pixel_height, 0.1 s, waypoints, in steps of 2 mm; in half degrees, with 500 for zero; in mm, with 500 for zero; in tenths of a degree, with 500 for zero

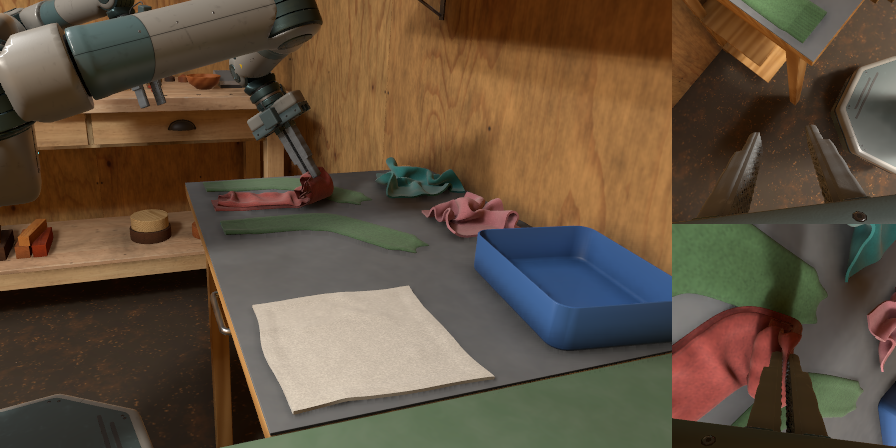R -42 336 1193, 52 82 -21, 76 -57 -32, 5. L -449 233 1442, 31 94 -15, -42 0 -91, 48. Base. Camera 1203, 1 35 94, 100 -3 0

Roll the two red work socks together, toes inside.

R307171434495496487499 L151100485 B500500500
